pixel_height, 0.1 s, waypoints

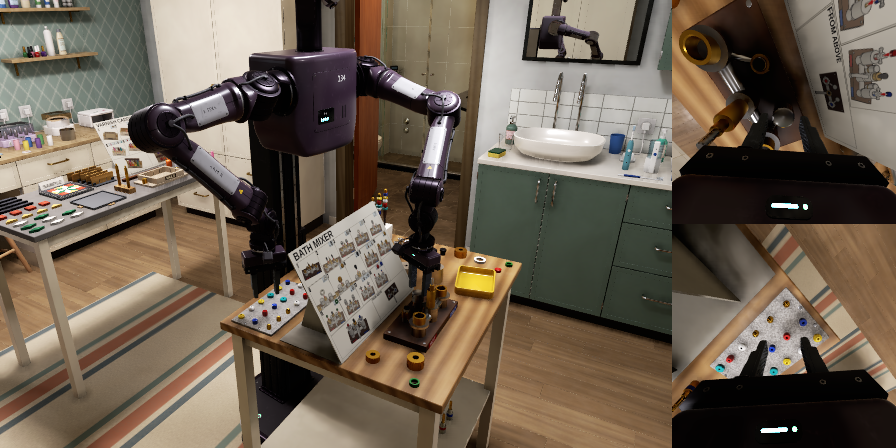R -196 716 1206, 0 100 0, -93 0 -36, 47. L 226 732 1247, 0 100 0, -51 0 86, 45. Base. Camera 814, 0 40 92, 100 1 0

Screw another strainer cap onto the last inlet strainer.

R284271088500472500500 L435266108500469500503 B500500500
